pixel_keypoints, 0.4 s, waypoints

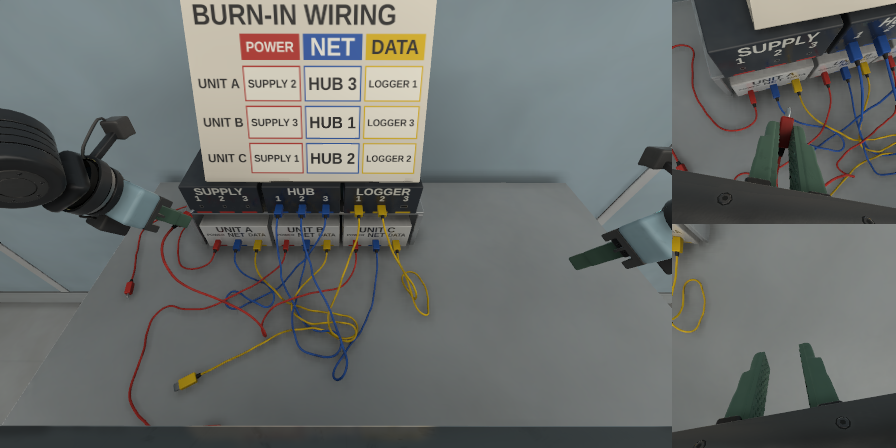R 384 50 423, -10 41 90, 94 -26 22, 30. L -261 -10 463, 23 25 94, 88 35 -31, 11. Base. Head 0 48. Camera 548, 0 -67 -74

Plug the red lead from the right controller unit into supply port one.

R849499502740555501764541501 L309470652360496634349496616 B500500500 E497499
